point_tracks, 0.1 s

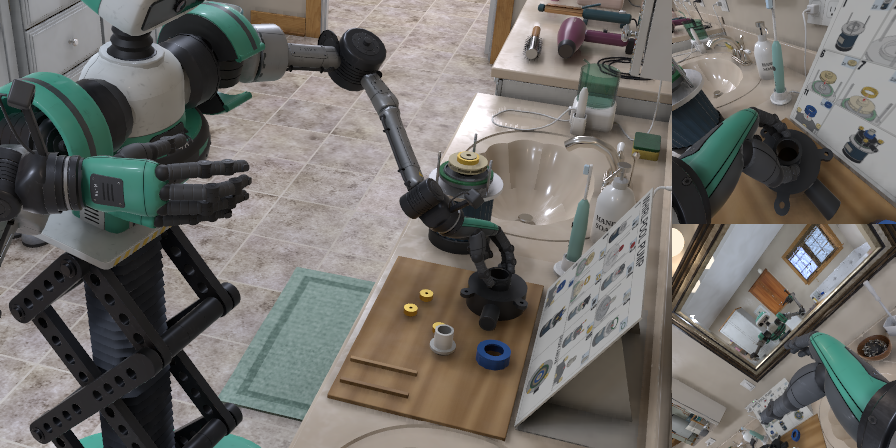R -145 -76 1077, 74 -29 61, 67 34 -65, 96, tips 15 -12 123, 21 106 124, 4 106 125, -13 107 122, -28 104 102. L 307 93 1817, 37 92 13, -67 36 -65, 43, tips 15 -16 125, 24 -73 126, 6 -76 125, -10 -40 66, -22 -40 59. Base. Camera 1077, 4 -86 -51
0: (111.4, 183.3, 1.004)
1: (176.5, 140.4, 1.115)
2: (237.3, 171.5, 1.039)
3: (0.015, -0.012, 0.123)
4: (0.021, 0.106, 0.124)
5: (0.004, 0.106, 0.125)
6: (-0.013, 0.107, 0.122)
7: (-0.028, 0.104, 0.102)
10: (474.9, 213.8, 1.802)
11: (487.8, 279.0, 1.796)
12: (506.7, 265.8, 1.837)
13: (0.015, -0.016, 0.125)
14: (0.024, -0.073, 0.126)
15: (0.006, -0.076, 0.125)
16: (-0.010, -0.040, 0.066)
17: (-0.022, -0.040, 0.059)
base: (0.000, 0.000, 0.000)

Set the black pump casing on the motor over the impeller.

0: (111.2, 183.2, 1.003)
1: (176.3, 140.4, 1.115)
2: (237.1, 171.4, 1.039)
10: (474.8, 213.8, 1.801)
11: (490.6, 277.1, 1.802)
12: (503.9, 267.7, 1.831)
13: (0.017, -0.042, 0.119)
14: (0.022, -0.062, 0.124)
15: (0.006, -0.062, 0.122)
16: (-0.010, -0.040, 0.063)
17: (-0.021, -0.040, 0.057)
